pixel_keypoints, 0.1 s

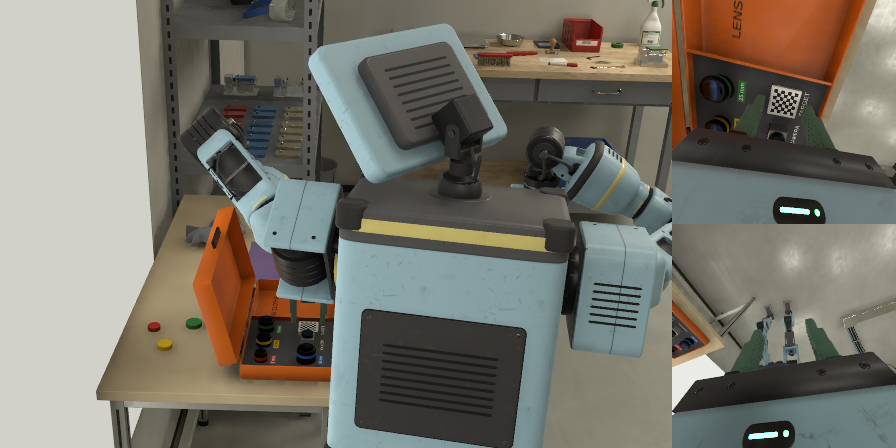R 395 44 1748, -3 91 41, 98 10 -16, 58. L -62 206 1931, -3 82 58, 100 4 0, 52. Base. Camera 1052, 3 -91 -41

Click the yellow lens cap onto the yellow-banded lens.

R701448500 L470549492487616491454613492 B500500500
